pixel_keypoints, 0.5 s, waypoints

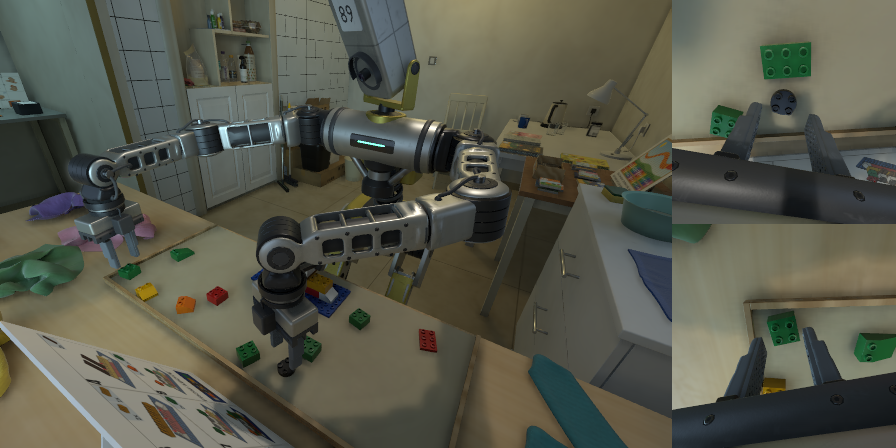R -489 76 702, -5 87 49, 34 -44 83, 38. L -84 209 507, -5 87 48, 66 39 -64, 45. Base. Camera 493, 5 -87 -49

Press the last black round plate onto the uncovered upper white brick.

R273479500 L447627531461723530440684527 B500500500
